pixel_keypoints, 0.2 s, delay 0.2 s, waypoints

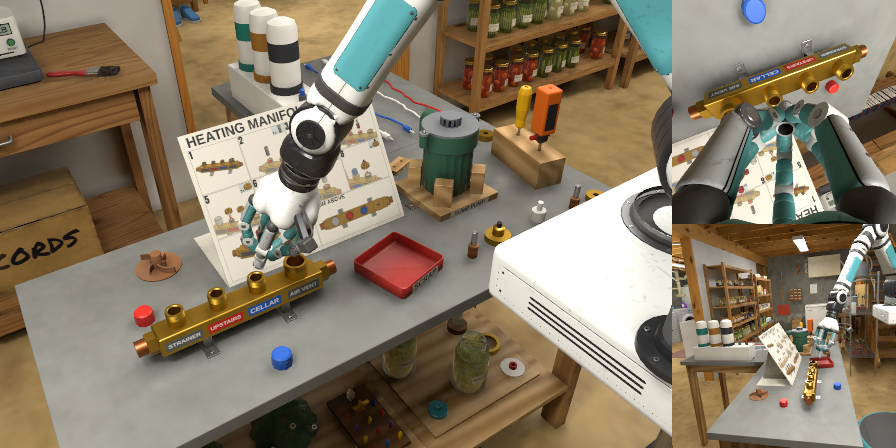R -109 37 959, -36 68 64, -75 -62 23, 14, tips 0 -13 147, 14 -4 147, 10 14 147, -9 13 147, -13 -4 146. Base. Camera 783, -4 -81 -59

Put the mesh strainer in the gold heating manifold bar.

R454453501436540502426527499t501514492i480508487m484481484r517482485l521506485 B500523500
